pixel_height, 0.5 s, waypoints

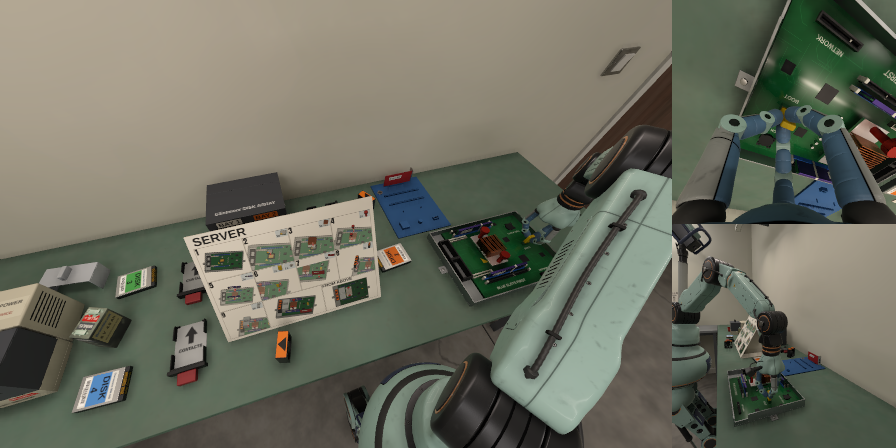R 617 643 450, -3 100 -3, -96 -4 -26, 6, tips 0 -10 145, 10 4 147, -11 5 146. Base. Camera 695, 0 79 61, 100 0 0

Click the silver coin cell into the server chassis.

R531236049500500500517t500490502i507506500m494505501 B500500500
